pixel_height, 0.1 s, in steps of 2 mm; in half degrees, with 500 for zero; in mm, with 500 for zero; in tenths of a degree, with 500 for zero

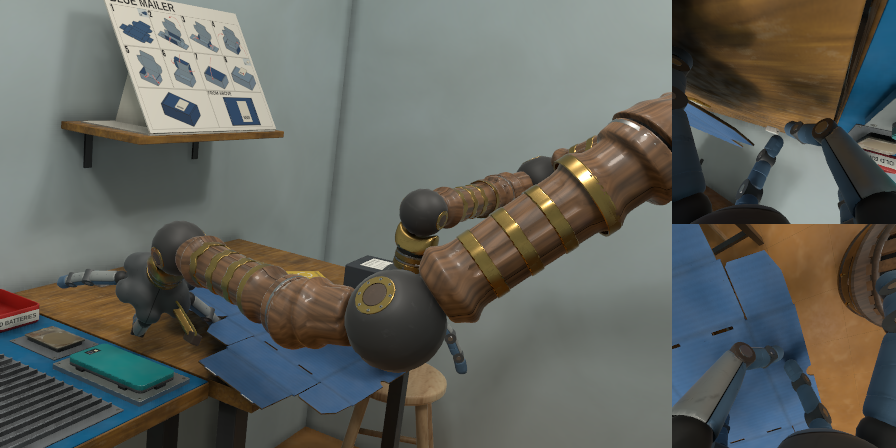R 146 505 1230, -11 99 11, -10 10 -99, 10, tips 0 -14 179, 140 0 161, -1 15 179, -141 0 160. L -298 460 1220, -35 62 70, -7 73 -68, 10, tips 0 15 179, 140 0 161, 0 -15 179, -140 0 161. Base. Camera 1309, 2 21 98, 99 -11 0

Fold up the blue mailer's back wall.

R385351405495501489501t500500500i500500500m500501500r500500500 L141308424500500500499i501499499m500500500r500500500 B500500500
